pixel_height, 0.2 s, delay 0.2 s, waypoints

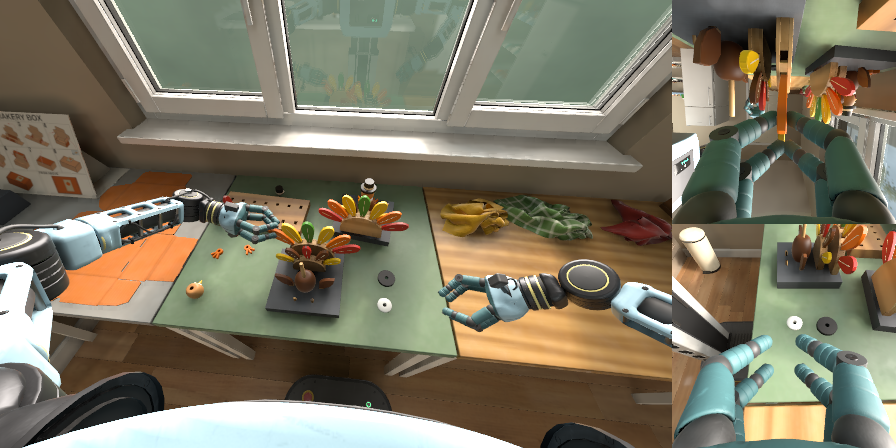R 255 500 172, -72 69 9, 11 -2 99, 23, tips 19 -20 131, 19 20 131, -19 20 131, -19 -20 131. L -169 479 372, 96 27 -12, 11 2 99, 3, tips 19 8 130, 19 -12 130, -19 -5 130, -19 6 130. Base. Camera 635, 0 78 63, 100 0 0

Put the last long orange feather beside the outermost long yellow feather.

R450303134500500500501t500500500i500502500m500500500r500500500 L273227155500500500501t500501500i500498500m500498500r500501500 B500500500
